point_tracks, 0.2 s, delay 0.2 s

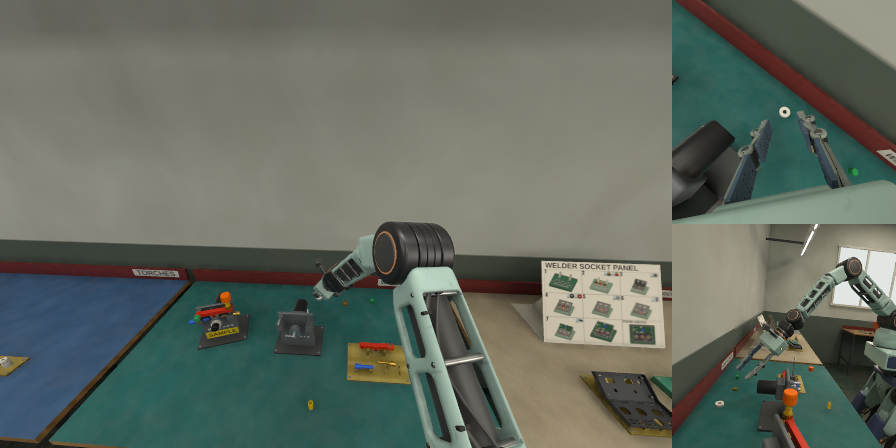R -57 259 906, -24 37 90, 64 -63 43, 45. Base. Camera 770, 0 -90 -44
0: (326.8, 283.5, 0.798)
1: (315.2, 293.6, 0.891)
2: (326.1, 281.4, 0.920)
base: (0.000, 0.000, 0.000)

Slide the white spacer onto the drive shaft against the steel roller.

0: (327.3, 285.0, 0.861)
1: (313.5, 292.0, 0.954)
2: (326.4, 284.2, 0.982)
